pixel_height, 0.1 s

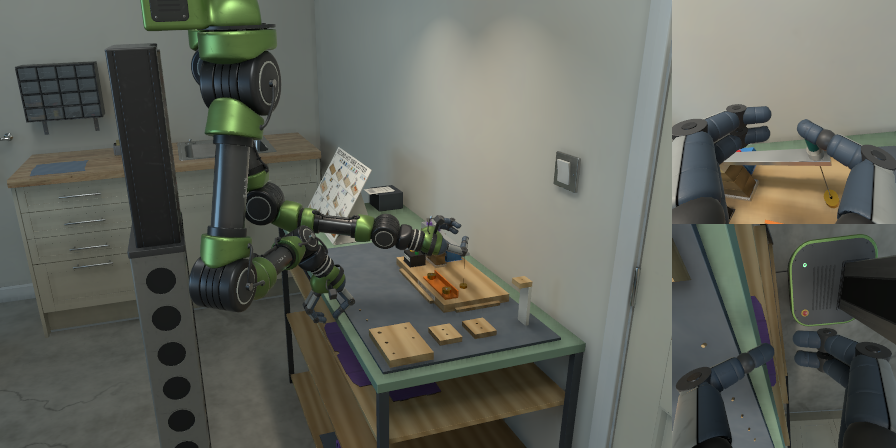R -42 742 1339, -1 100 4, -96 0 -27, 19, tips 0 -18 130, 12 17 131, -12 17 131. L 340 587 1533, 86 2 51, 45 44 -77, 26, tips 0 22 130, 12 -21 131, -12 -21 131. Base. Camera 778, -1 34 94, 100 3 0

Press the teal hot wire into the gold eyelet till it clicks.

R328319036500500500501t500500500i500500500m500500500 L462235181500500500501t500501500i500500500m500500500 B500500500
